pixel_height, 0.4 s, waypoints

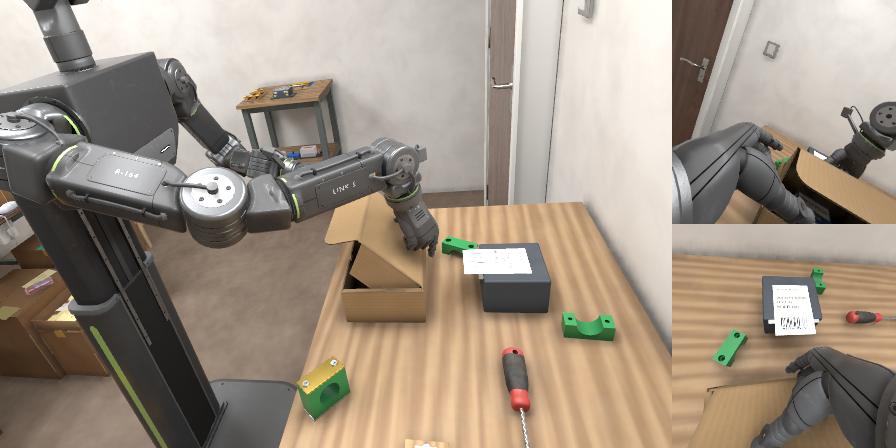R 80 479 730, -19 78 59, 58 58 -58, 58, tips 13 -10 104, 13 86 105, 5 36 62, -8 34 55, -18 33 50. L -65 411 853, 48 36 -80, -87 11 -47, 53, tips 13 5 105, 13 -84 106, 5 -37 62, -8 -34 54, -18 -33 49. Base. Camera 589, -8 50 86, 99 16 0

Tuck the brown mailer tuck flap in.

R414237108500500499486t495506501i500501500m500500500r500500499l500500500 L313210188537532524500t500500500i500500500m500499499r500500501l501500501 B500500500
